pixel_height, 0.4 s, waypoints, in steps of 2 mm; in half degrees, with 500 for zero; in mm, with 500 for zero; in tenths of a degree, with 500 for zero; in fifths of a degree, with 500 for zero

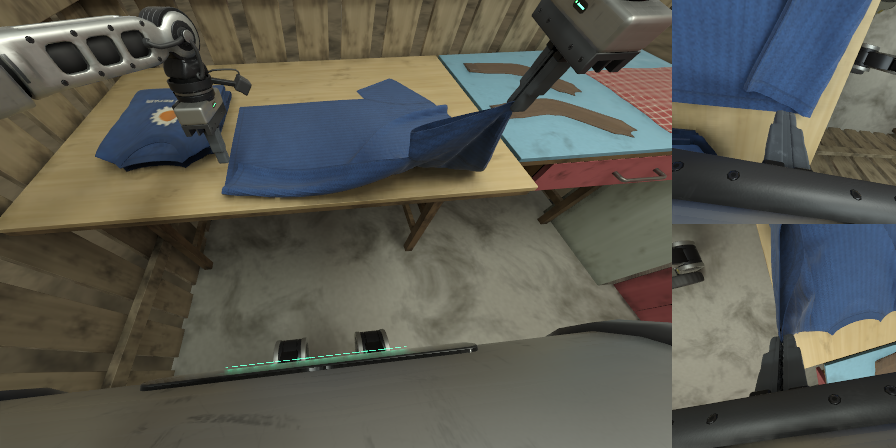R 268 176 327, -1 99 17, -10 -17 98, 2. L -251 337 394, 2 98 -18, 10 -18 -98, 0. Base. Head -6 57. Camera 1209, 0 84 54, 100 0 0

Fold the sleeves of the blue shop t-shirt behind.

R514093517500500500498 L222156436 B483500500 E500499
